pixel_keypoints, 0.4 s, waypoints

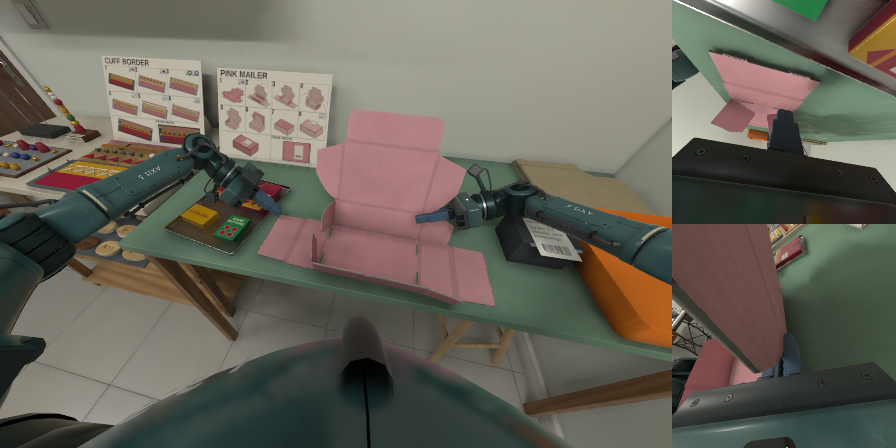R 212 -16 574, -92 19 33, 22 -44 87, 3. L -154 -37 587, 70 57 42, 18 -72 67, 0. Base. Head 5 46. Camera 461, 0 -70 -72

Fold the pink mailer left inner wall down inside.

R640471458584488476584483464 L385430554426472543423480545 B500500500
